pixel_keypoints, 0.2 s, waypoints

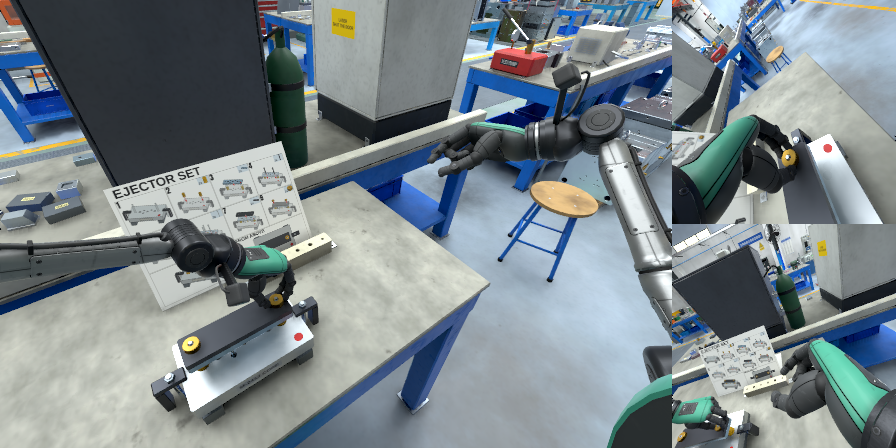R 185 -107 550, -83 51 23, -18 -64 75, 16, tips 15 25 124, 15 68 125, 6 44 74, -10 40 66, -22 39 60. L -117 141 594, -1 76 65, -76 42 -50, 19, tips 15 -28 124, 23 -64 126, 5 -60 125, -10 -41 58, -21 -40 53. Base. Head -15 39. Camera 638, 1 -76 -65

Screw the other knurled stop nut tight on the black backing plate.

R666350497606415501599403494t500500500i499500500m500500500r500501499l500500500 L431544493434611507446608480t502480493i498515495m501510495r500500499l500500499 B500500500 E500499
